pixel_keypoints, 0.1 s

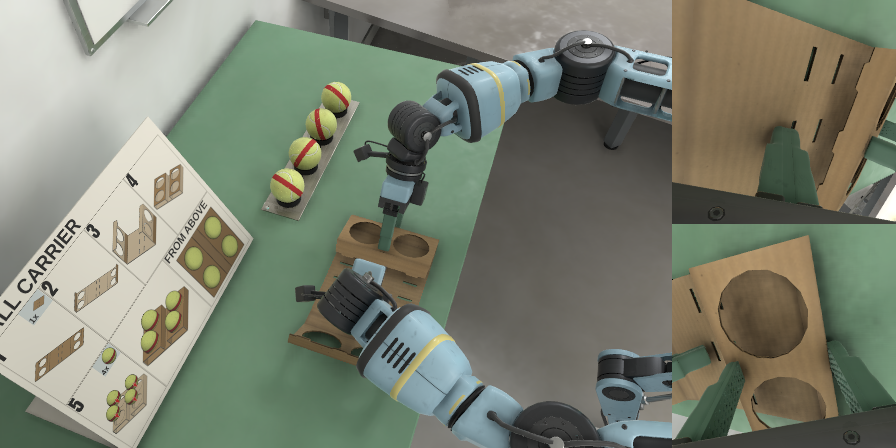R 99 18 1073, -15 87 48, 32 -42 85, 70. L 59 120 1018, 19 6 98, 28 -96 0, 0. Base. Camera 904, -1 -60 -80

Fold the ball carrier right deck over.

R563431489545534498556501492 L522611508534597507531613507 B500500500
